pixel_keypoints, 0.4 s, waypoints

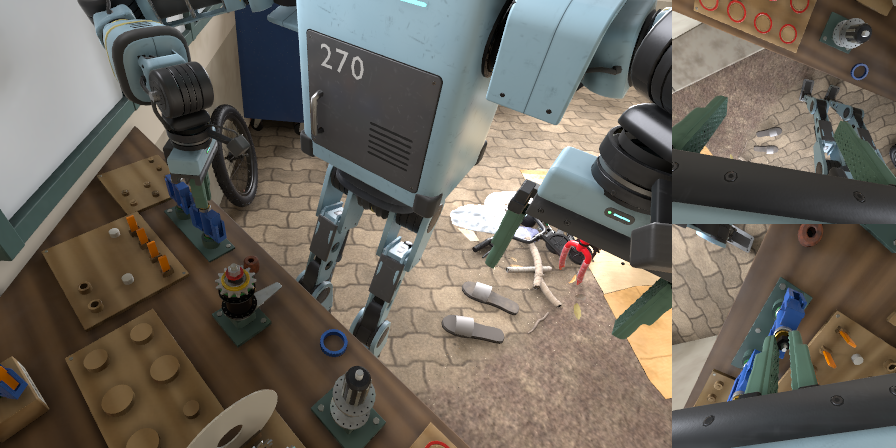R -246 -48 716, -9 72 69, -3 69 -73, 12. L 209 59 366, -8 72 69, -78 -48 40, 110. Base. Camera 1427, 8 -72 -69

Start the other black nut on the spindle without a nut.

R356377501373458492362463511 L796442500654539500793651500 B500500500
